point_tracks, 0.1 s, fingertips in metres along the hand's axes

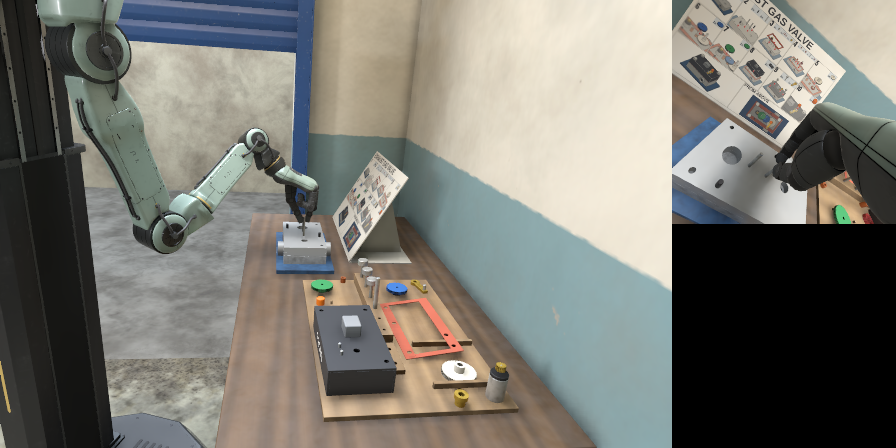R -95 -19 1342, 5 94 33, 99 -8 8, 0, tips 19 46 149, 22 66 150, 8 54 76, -14 51 68. Base. Camera 1343, 7 -94 -32
0: (300.1, 177.0, 1.303)
1: (299.6, 217.0, 1.342)
2: (306.4, 216.4, 1.343)
3 thumb: (0.019, 0.046, 0.149)
4 index: (0.022, 0.066, 0.150)
5 middle: (0.008, 0.054, 0.076)
6 ring: (-0.014, 0.051, 0.068)
base: (0.000, 0.000, 0.000)

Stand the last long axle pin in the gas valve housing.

0: (300.1, 177.7, 1.304)
1: (299.6, 217.6, 1.342)
2: (306.4, 217.1, 1.344)
3 thumb: (0.020, 0.053, 0.146)
4 index: (0.023, 0.059, 0.148)
